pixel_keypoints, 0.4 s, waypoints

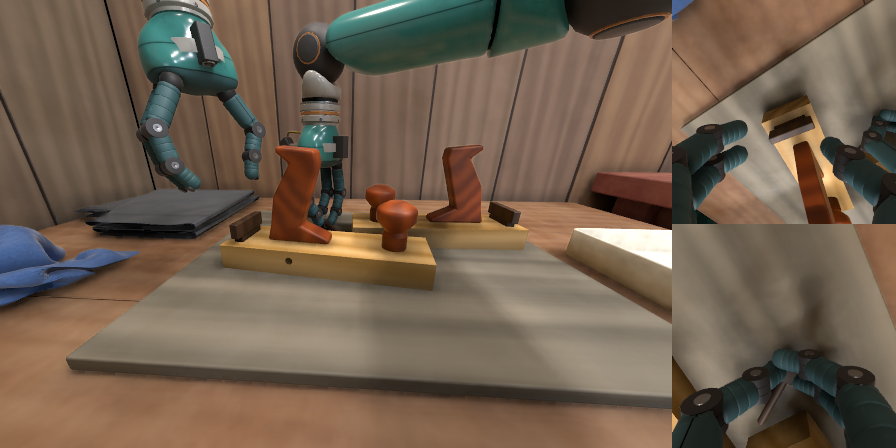R -25 -10 400, -1 94 34, 52 -29 80, 0, tips 0 -7 143, 12 -1 142, -12 13 147. L -136 -62 275, 14 96 26, 63 -29 72, 60, tips 0 39 145, 12 -38 147, -12 -38 146. Base. Head -5 20. Camera 156, 0 -94 -34

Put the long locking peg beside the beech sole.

R488343470485461472492457473t500501499i500510504m500490496 L373255557429413534360425556t500500500i500500500m500500500 B500500500
